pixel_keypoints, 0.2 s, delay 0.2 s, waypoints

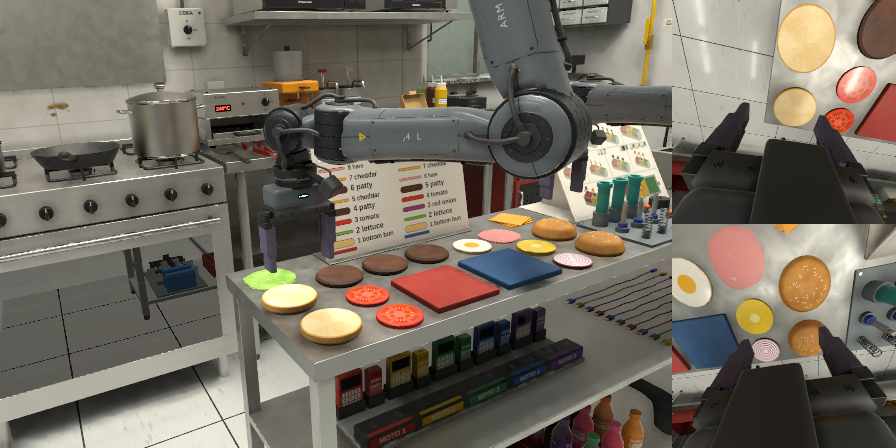R 515 -78 1222, 3 95 30, 86 -18 47, 94. L -59 53 876, 3 95 30, 86 -18 47, 94. Base. Camera 1246, -3 -95 -30

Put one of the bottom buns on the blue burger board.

R728370500706454500739442500 L459441499493536499431558499 B503486511
